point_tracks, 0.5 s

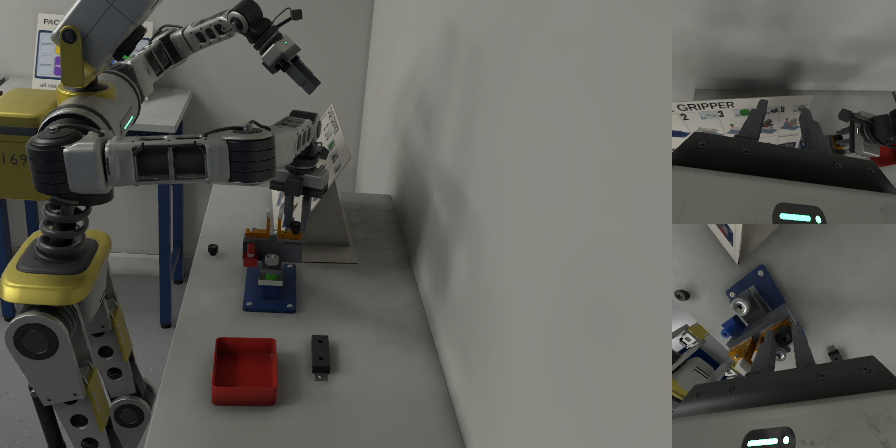R -82 -3 1569, -8 90 42, 96 19 -21, 23. L -54 -312 1693, 70 70 16, -19 40 -90, 45. Base. Camera 821, 8 -90 -42
0: (299.2, 167.8, 1.518)
1: (285.8, 219.8, 1.573)
2: (305.2, 223.6, 1.564)
10: (272.8, 45.0, 1.673)
11: (307.6, 87.7, 1.664)
12: (313.9, 80.9, 1.722)
base: (0.000, 0.000, 0.000)

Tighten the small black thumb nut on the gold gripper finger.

0: (298.6, 167.9, 1.518)
1: (294.3, 219.7, 1.577)
2: (295.8, 223.8, 1.559)
10: (272.7, 44.9, 1.673)
11: (307.6, 87.6, 1.663)
12: (313.9, 80.8, 1.722)
